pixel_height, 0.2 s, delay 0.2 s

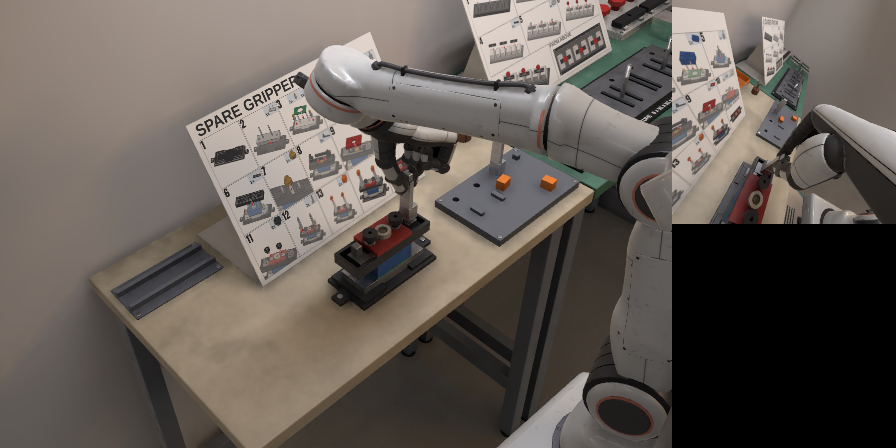R 85 772 957, 2 100 3, 77 -4 63, 0, tips 21 55 176, 23 79 178, 9 64 89, -14 61 79, -31 59 72. Base. Camera 942, -3 67 74, 100 4 0

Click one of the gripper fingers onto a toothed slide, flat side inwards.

R406183164500500500500t504520493i503479491m500500500r500500500l501499500 B500500500
